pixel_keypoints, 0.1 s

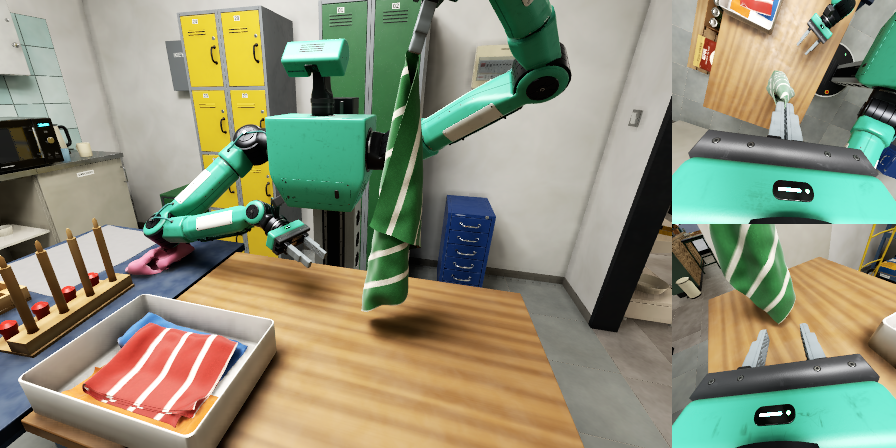R -54 85 798, 74 53 -41, -62 31 -72, 46. L 137 -304 541, -24 89 38, 7 -37 93, 2. Base. Camera 516, 0 -93 -38

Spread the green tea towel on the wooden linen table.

R446510500 L604123500578235496580232504 B500500500
